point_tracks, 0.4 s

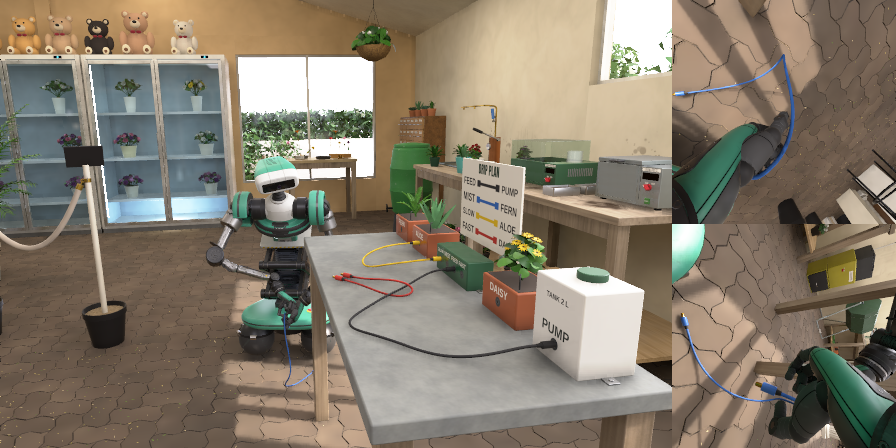R -252 486 2410, -13 92 -38, 98 6 -20, 19, tips 17 23 107, 17 70 108, 6 43 75, -10 40 66, -21 39 60. L -281 447 2271, -99 10 -3, -10 -99 -8, 0, tips 59 -99 79, 22 -55 81, 5 -55 86, -12 -52 87, -30 -53 78. Base. Camera 1324, -2 -98 -21
0: (289.9, 294.7, 2.455)
1: (282.4, 317.1, 2.413)
2: (289.6, 317.8, 2.406)
3: (0.017, 0.023, 0.107)
4: (0.017, 0.070, 0.108)
5: (0.006, 0.043, 0.075)
6: (-0.010, 0.040, 0.066)
7: (-0.021, 0.039, 0.060)
10: (301.6, 312.6, 2.275)
11: (276.7, 313.3, 2.270)
12: (277.2, 317.3, 2.272)
13: (0.059, -0.099, 0.079)
14: (0.022, -0.055, 0.081)
15: (0.005, -0.055, 0.086)
16: (-0.012, -0.052, 0.087)
17: (-0.030, -0.053, 0.078)
base: (0.000, 0.000, 0.000)

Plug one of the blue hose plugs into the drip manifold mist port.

0: (289.2, 298.0, 2.438)
1: (282.2, 320.6, 2.396)
2: (288.8, 321.3, 2.389)
3: (0.017, 0.026, 0.106)
4: (0.017, 0.069, 0.108)
5: (0.006, 0.044, 0.075)
6: (-0.010, 0.040, 0.067)
10: (301.6, 312.6, 2.275)
11: (276.7, 313.2, 2.270)
12: (277.2, 317.3, 2.272)
16: (-0.012, -0.052, 0.086)
